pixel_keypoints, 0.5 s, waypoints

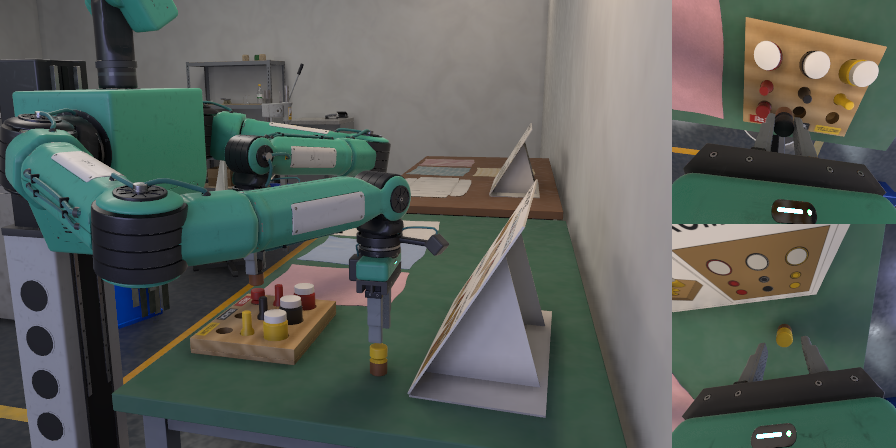R 68 161 981, 2 97 22, -28 22 -94, 50. L -151 78 1186, 2 97 22, -29 22 -93, 26. Base. Camera 1250, -2 -98 -22

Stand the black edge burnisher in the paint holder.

R542542500 L401500483399599485409589481 B500500500
